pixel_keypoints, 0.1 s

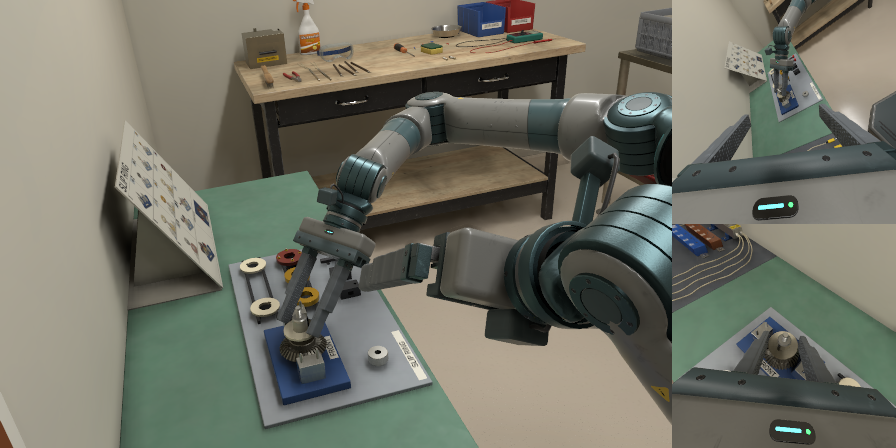R -59 159 981, -39 91 -15, -77 -24 59, 54. L 97 66 578, -29 17 94, 94 23 24, 128. Base. Camera 685, -8 -88 -47

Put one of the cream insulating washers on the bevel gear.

R492549503478660507450640501 L668587500667623500528577500 B500500500
